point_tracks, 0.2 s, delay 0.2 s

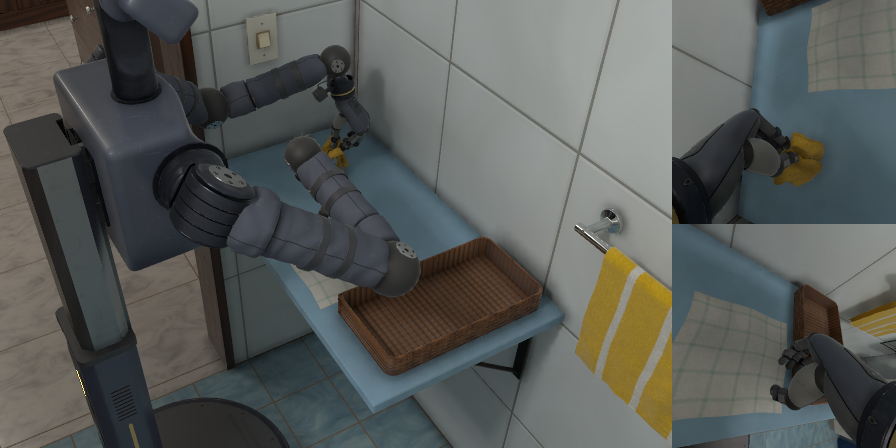R 5 22 1574, -17 80 58, 98 8 18, 34, tips 15 23 124, 21 71 125, 4 71 125, -12 71 121, -27 74 109. L 12 -194 1846, -35 60 72, -84 -54 4, 2, tips 22 -34 125, 21 -53 126, 5 -48 126, -13 -47 121, -28 -49 110. Base. Camera 1152, 0 -76 -65
0: (347.7, 186.6, 1.504)
1: (325.0, 232.6, 1.569)
2: (349.9, 234.5, 1.579)
3: (0.015, 0.023, 0.124)
4: (0.021, 0.071, 0.125)
5: (0.004, 0.071, 0.125)
6: (-0.012, 0.071, 0.121)
7: (-0.027, 0.074, 0.109)
10: (358.0, 110.4, 1.760)
11: (336.2, 142.4, 1.847)
12: (343.5, 147.0, 1.846)
13: (0.022, -0.034, 0.125)
14: (0.021, -0.053, 0.126)
15: (0.005, -0.048, 0.126)
16: (-0.013, -0.047, 0.121)
17: (-0.028, -0.049, 0.110)
base: (0.000, 0.000, 0.000)

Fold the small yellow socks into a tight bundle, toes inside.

0: (347.6, 186.6, 1.504)
1: (324.9, 232.5, 1.569)
2: (349.9, 234.4, 1.579)
3: (0.015, 0.022, 0.124)
10: (365.3, 117.7, 1.764)
11: (341.3, 147.8, 1.850)
12: (347.9, 152.4, 1.851)
13: (0.021, -0.078, 0.101)
14: (0.018, -0.025, 0.112)
15: (0.006, -0.036, 0.119)
16: (-0.013, -0.047, 0.122)
17: (-0.027, -0.049, 0.110)
